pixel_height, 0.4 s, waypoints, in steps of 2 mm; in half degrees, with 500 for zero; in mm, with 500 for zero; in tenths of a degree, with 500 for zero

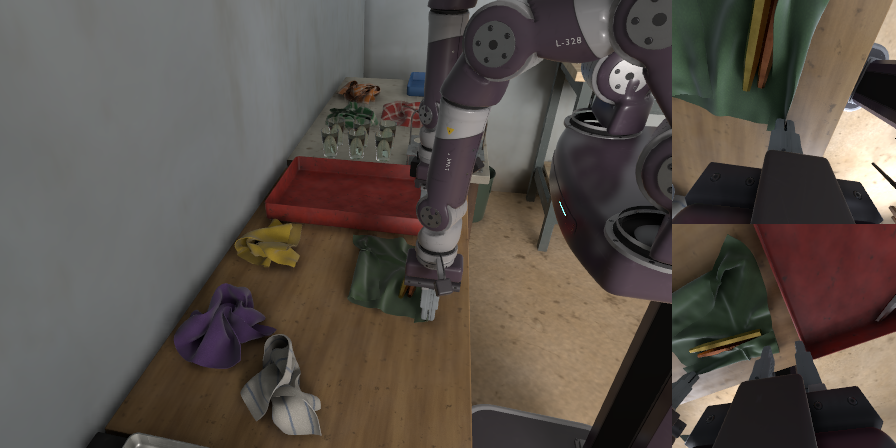R 197 543 889, 0 100 1, 42 -1 91, 32. L 162 617 646, 0 100 0, 98 0 -22, 2. Base. Camera 1419, -1 55 84, 100 2 0

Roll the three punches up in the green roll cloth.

R426199440499510499500 L427309401500500500498 B500500500
